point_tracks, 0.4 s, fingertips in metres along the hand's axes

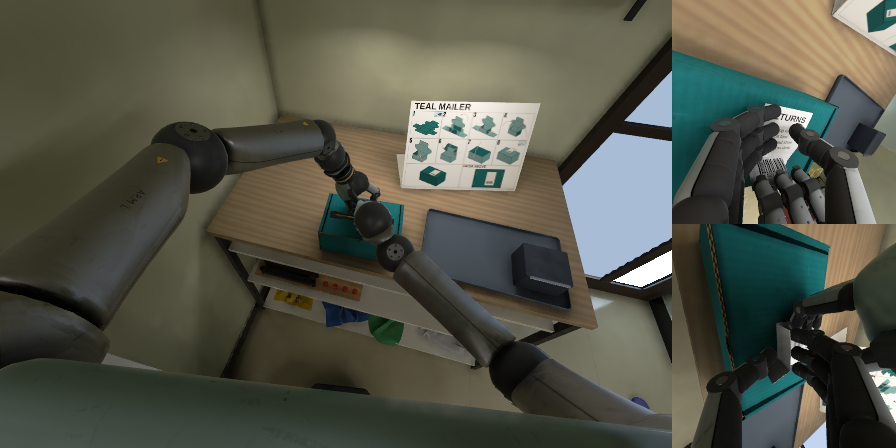R 88 -12 806, 6 -2 100, 8 -100 -2, 15, tips 0 -17 145, 23 16 146, 0 16 147, -23 16 146. L 95 -58 856, 47 47 74, 88 -33 -35, 10, tips 0 15 145, 23 -12 146, 0 -13 146, -23 -15 147. Base. Head 6 54. Camera 1620, 0 -58 -82
0: (368.5, 219.1, 0.686)
1: (365.3, 225.0, 0.807)
2: (366.3, 212.7, 0.806)
3 thumb: (0.000, -0.017, 0.145)
4 index: (0.023, 0.016, 0.146)
5 middle: (0.000, 0.016, 0.147)
6 ring: (-0.023, 0.016, 0.146)
10: (348.9, 180.9, 0.766)
11: (370.9, 202.2, 0.850)
12: (361.7, 205.8, 0.861)
13 thumb: (0.000, 0.015, 0.145)
14 index: (0.023, -0.012, 0.146)
15 middle: (0.000, -0.013, 0.146)
16 ring: (-0.023, -0.015, 0.147)
base: (0.000, 0.000, 0.000)
head: (0.100, 0.951)

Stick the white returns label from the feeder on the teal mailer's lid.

0: (368.0, 221.0, 0.682)
1: (364.9, 226.7, 0.802)
2: (365.9, 214.3, 0.802)
3 thumb: (0.000, -0.018, 0.145)
5 middle: (0.000, 0.015, 0.147)
6 ring: (-0.023, 0.017, 0.146)
10: (348.2, 182.9, 0.772)
11: (370.0, 203.9, 0.856)
12: (360.8, 207.5, 0.867)
13 thumb: (0.000, 0.016, 0.145)
14 index: (0.023, -0.018, 0.148)
16 ring: (-0.023, -0.031, 0.151)
head: (0.098, 0.950)
